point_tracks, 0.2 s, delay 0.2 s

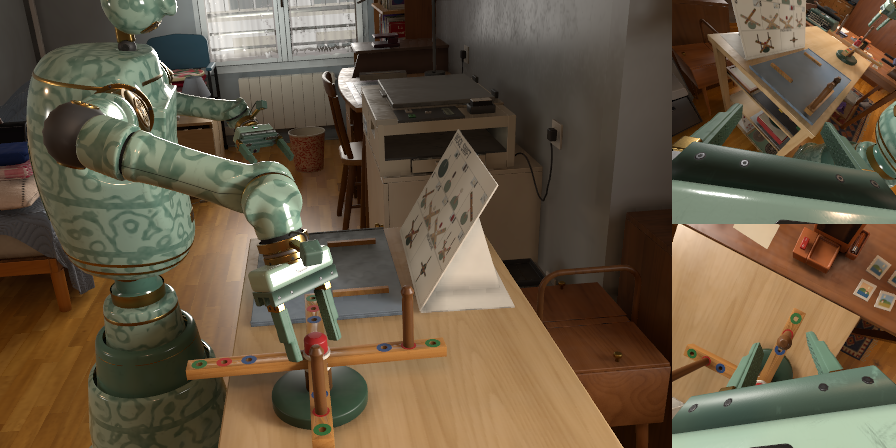R -31 161 945, 28 95 14, -73 31 -61, 61. L -176 -180 1901, 54 68 -50, -78 18 -60, 110. Base. Camera 1486, -6 -92 -38
0: (287.3, 257.9, 0.928)
1: (334.2, 328.9, 0.970)
2: (289.8, 353.2, 0.920)
10: (249.9, 130.6, 1.961)
11: (250.6, 160.3, 1.862)
12: (290.2, 154.4, 1.940)
base: (0.000, 0.000, 0.000)

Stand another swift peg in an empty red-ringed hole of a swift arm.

0: (282.1, 211.8, 0.982)
1: (325.4, 278.7, 1.031)
2: (292.2, 300.4, 0.976)
10: (250.0, 130.6, 1.961)
11: (250.7, 160.3, 1.862)
12: (290.3, 154.4, 1.940)
